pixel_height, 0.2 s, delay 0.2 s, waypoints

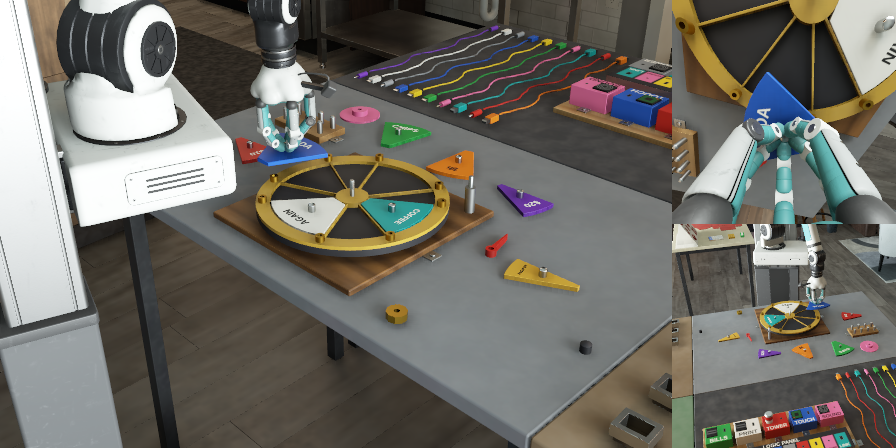R -102 627 1395, 3 100 3, -100 3 -8, 7, tips 0 -11 146, 11 -4 146, 7 10 146, -7 10 146, -10 -4 146. Base. Camera 725, -1 50 87, 100 2 0

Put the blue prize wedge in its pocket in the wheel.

R320144098501502498493t500513492i484505490m489486489r510486490l516505489 B500500500
